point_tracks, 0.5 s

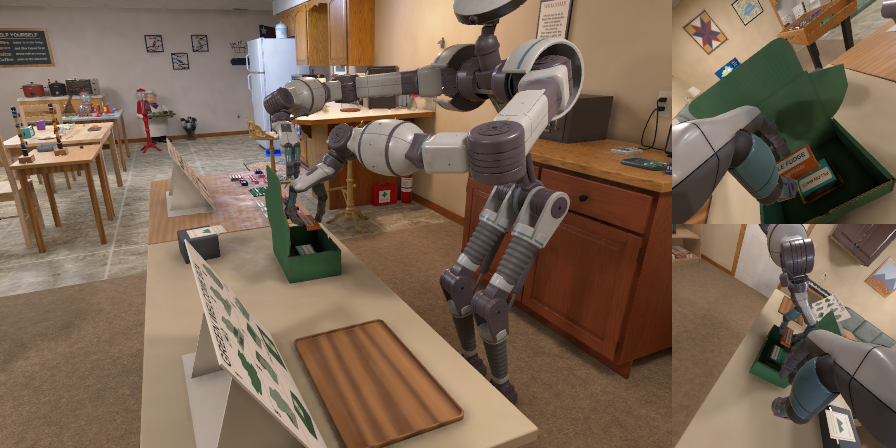R -151 -184 1518, 2 94 35, 22 33 -92, 34, tips 22 31 153, 29 86 154, 6 86 155. L -87 -18 1307, 0 94 34, 95 -11 31, 37, tips 21 -24 153, 30 -81 154, 5 -82 154. Base. Camera 586, -2 -94 -35
0: (289.6, 134.8, 1.476)
1: (290.5, 168.1, 1.542)
2: (292.5, 171.5, 1.493)
3: (0.022, 0.031, 0.153)
4: (0.029, 0.086, 0.154)
5: (0.006, 0.086, 0.155)
10: (305.1, 177.5, 1.267)
11: (315.2, 215.9, 1.316)
12: (296.6, 217.8, 1.299)
13: (0.021, -0.024, 0.153)
14: (0.030, -0.081, 0.154)
15: (0.005, -0.082, 0.154)
base: (0.000, 0.000, 0.000)

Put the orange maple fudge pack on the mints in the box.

0: (289.5, 134.7, 1.476)
1: (290.4, 168.0, 1.542)
2: (292.4, 171.4, 1.493)
3: (0.022, 0.031, 0.154)
5: (0.006, 0.086, 0.154)
10: (300.8, 202.0, 1.309)
11: (308.3, 238.6, 1.355)
12: (294.9, 240.2, 1.343)
13: (0.021, -0.031, 0.152)
14: (0.030, -0.077, 0.154)
15: (0.006, -0.081, 0.154)
